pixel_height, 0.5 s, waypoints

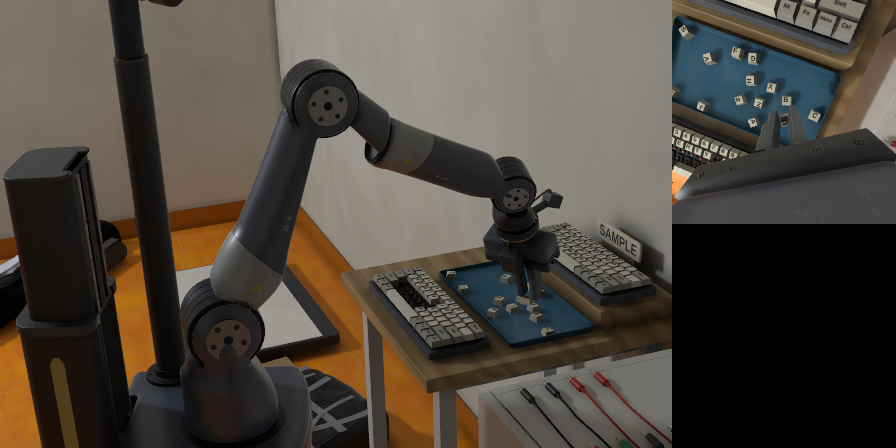R 279 748 1534, 20 94 28, 81 0 -59, 14. Camera 816, -2 37 93, 100 6 0

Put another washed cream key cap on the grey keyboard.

R495286067499595500497
